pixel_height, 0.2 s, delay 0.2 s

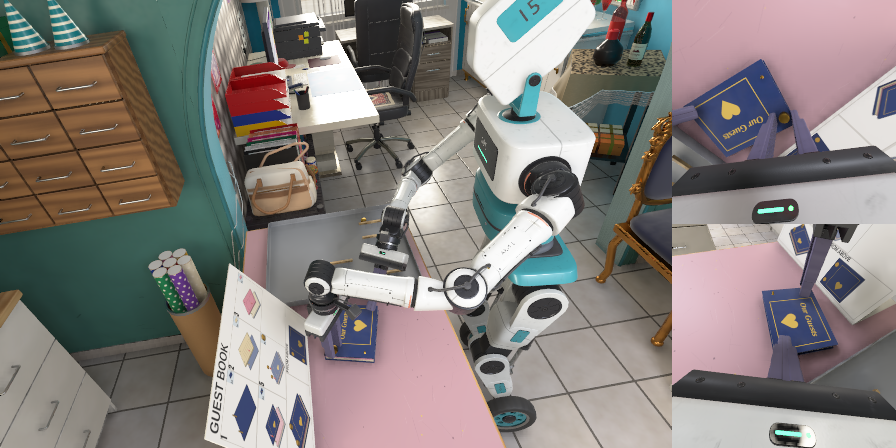R 2 879 730, -33 69 -65, -89 0 46, 0. L -104 879 603, 0 100 0, -46 0 -89, 27. Base. Camera 917, -7 62 78, 99 11 0

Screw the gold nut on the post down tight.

R370305035501500499501 L332346038500500500483 B500500500
